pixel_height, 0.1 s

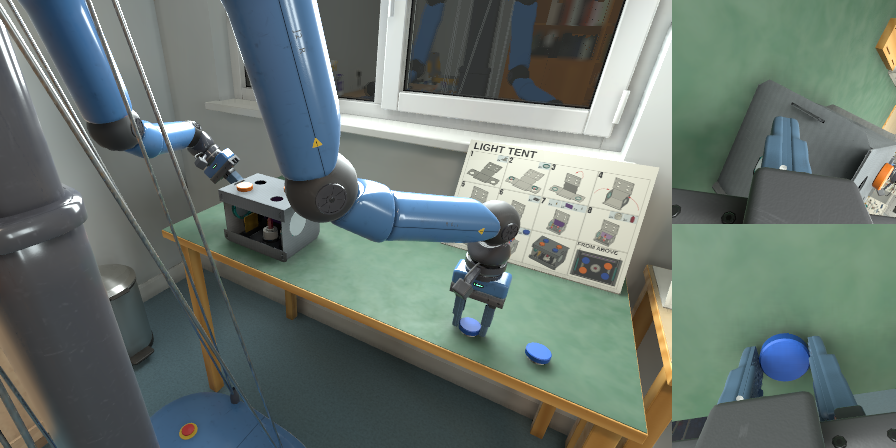R 274 505 550, 0 100 0, 85 0 -53, 41. L -265 430 1028, 69 71 -14, 69 -71 -15, 0. Base. Camera 528, 1 47 88, 100 -2 0

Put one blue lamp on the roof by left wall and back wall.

R470322023500500500460 L245189099 B500500500
